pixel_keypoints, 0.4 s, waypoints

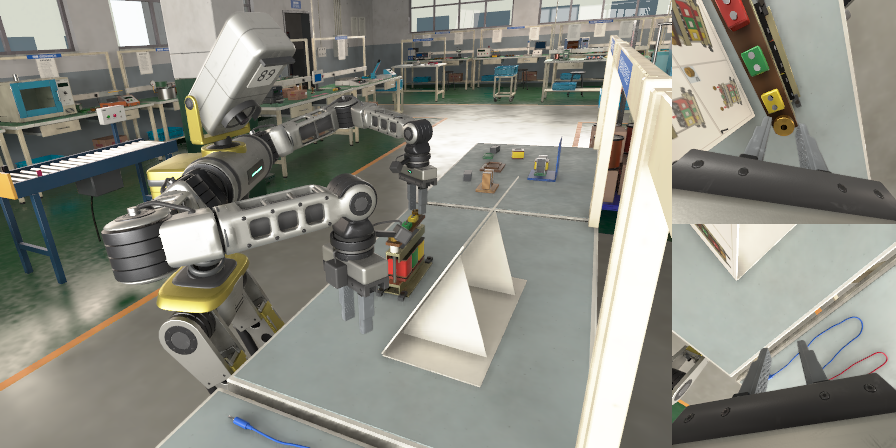R 34 154 742, 6 93 37, 57 28 -78, 38. L 224 -46 1258, 6 93 37, -45 -31 84, 35. Base. Camera 612, -6 -93 -37

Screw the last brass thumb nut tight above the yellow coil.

R517540500 L580411501570474486589474515 B500500500
